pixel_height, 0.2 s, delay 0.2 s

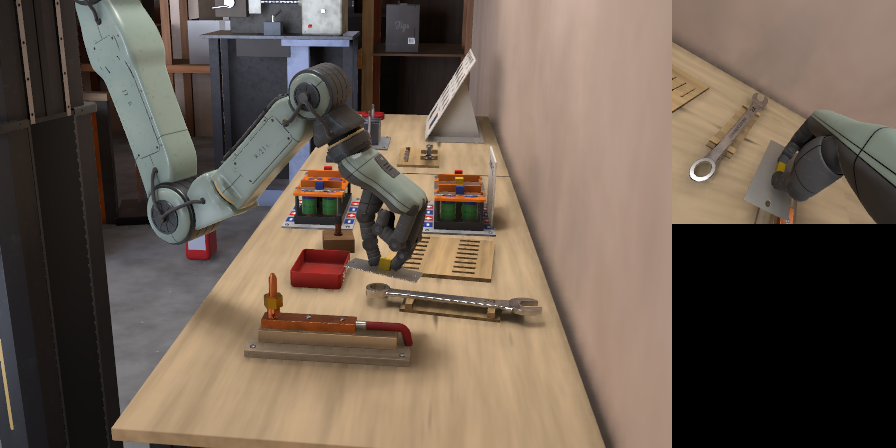R 76 393 1062, -10 99 3, 94 11 -33, 4, tips 19 39 148, 21 71 150, 8 54 76, -14 52 67. Base. Camera 513, 0 31 95, 100 0 0

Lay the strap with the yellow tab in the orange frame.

R401228127501494498496t501512496i502489496m500500500r500500500 B500500500
